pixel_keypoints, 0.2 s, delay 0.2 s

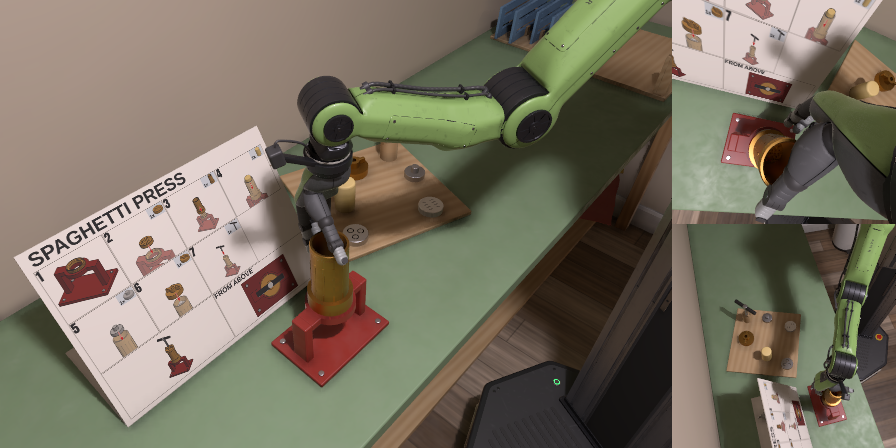R -14 39 823, 24 95 20, -37 -11 92, 96, tips 15 -11 123, 22 104 124, 4 104 125, -13 105 122. Base. Camera 796, -1 -73 -68

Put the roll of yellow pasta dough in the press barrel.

R445423459515522507458531470t500500500i500500500m500500500r500499500
